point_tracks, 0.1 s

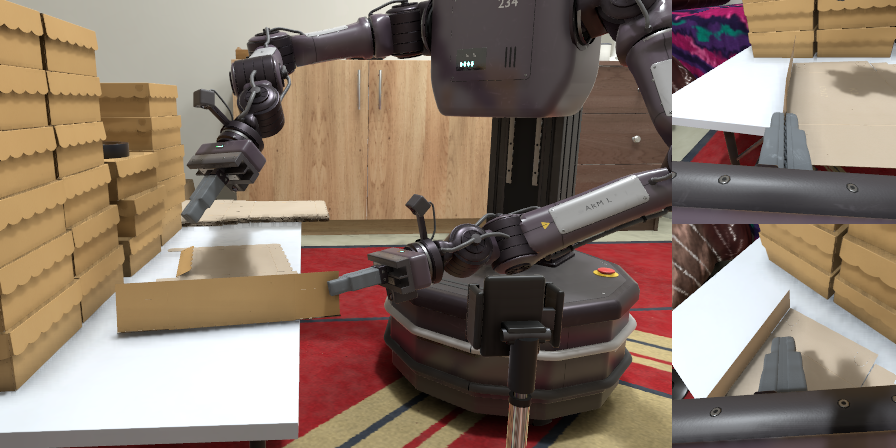R -203 -16 775, -40 79 -47, -78 -3 62, 0. L 0 87 767, -93 22 -28, -30 -4 95, 1. Camera 616, 0 -98 -22
0: (233.3, 150.4, 0.830)
1: (196.2, 212.1, 0.768)
2: (187.5, 211.8, 0.781)
10: (411.6, 264.3, 0.801)
11: (332.9, 284.1, 0.776)
12: (337.3, 286.2, 0.757)

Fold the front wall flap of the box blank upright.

0: (233.3, 150.5, 0.830)
1: (196.5, 212.1, 0.768)
2: (187.3, 211.9, 0.781)
10: (408.2, 266.5, 0.813)
11: (330.9, 286.3, 0.787)
12: (335.9, 285.3, 0.764)
